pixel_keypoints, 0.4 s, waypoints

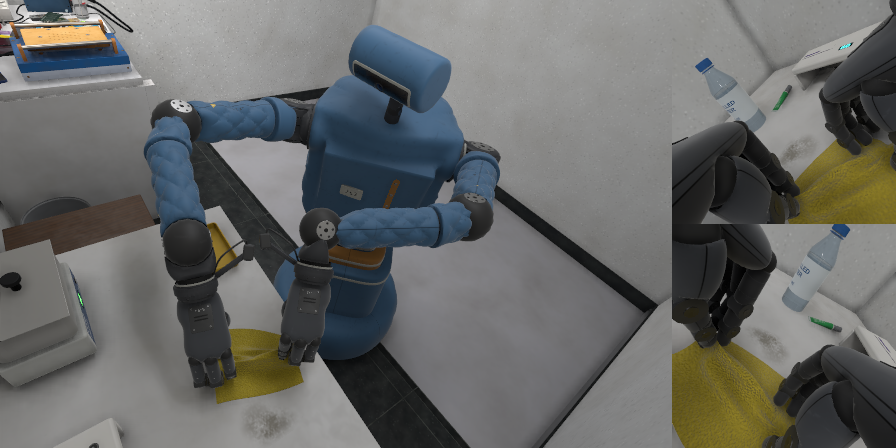R -194 234 628, -6 71 70, 29 69 -67, 30, tips 17 23 124, 26 70 124, 6 69 124, -15 70 121. L -84 220 627, -24 78 58, -3 -60 80, 0, tips 17 -38 123, 24 -51 125, 6 -48 123, -13 -48 121. Camera 1504, 17 -69 -70

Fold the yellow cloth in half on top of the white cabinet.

R377651510387685506389721512t500503500i500499500m500499500r500499500 L463621501t505465482i498524488m500507496r500500500
